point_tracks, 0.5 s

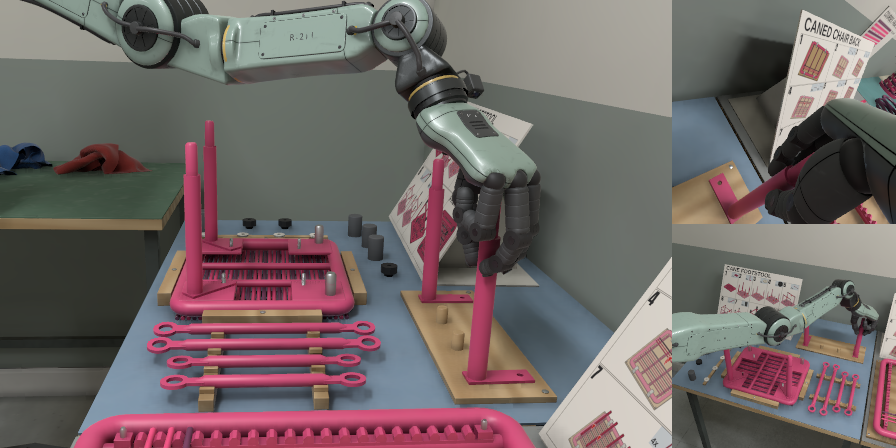R 164 34 710, -3 96 26, 58 23 -78, 12, tips 20 39 148, 31 71 150, 7 69 150, -13 49 73. Base. Camera 372, 3 -96 -27
0: (496.2, 144.3, 0.678)
1: (475.1, 250.7, 0.722)
2: (497.4, 258.5, 0.697)
3: (0.020, 0.039, 0.148)
4: (0.031, 0.071, 0.150)
5: (0.007, 0.069, 0.150)
6: (-0.013, 0.049, 0.073)
base: (0.000, 0.000, 0.000)

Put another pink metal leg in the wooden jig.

0: (498.3, 115.3, 0.671)
1: (480.7, 225.7, 0.710)
2: (495.3, 230.0, 0.695)
3: (0.022, 0.056, 0.143)
4: (0.030, 0.063, 0.147)
5: (0.007, 0.061, 0.146)
6: (-0.013, 0.050, 0.069)
